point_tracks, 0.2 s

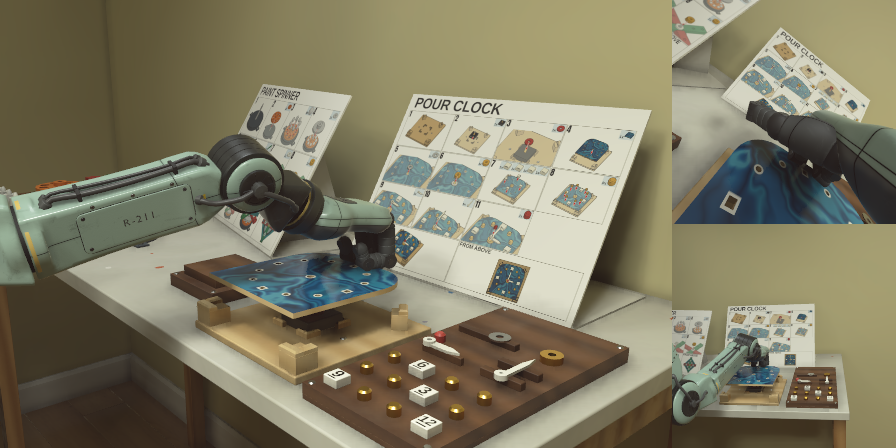R 37 80 947, 25 86 45, 75 -47 47, 0, tips 108 80 91, 27 51 75, 8 41 113, -13 45 70. Camera 1164, 0 -97 -24
0: (340.8, 204.9, 0.893)
1: (357.2, 286.7, 0.943)
2: (368.1, 279.1, 0.952)
3: (0.108, 0.080, 0.091)
4: (0.027, 0.051, 0.075)
5: (0.008, 0.041, 0.113)
6: (-0.013, 0.045, 0.070)

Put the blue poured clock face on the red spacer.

0: (341.1, 218.0, 0.897)
1: (357.6, 298.8, 0.947)
2: (368.6, 291.2, 0.956)
4: (0.027, 0.050, 0.076)
5: (0.010, 0.038, 0.104)
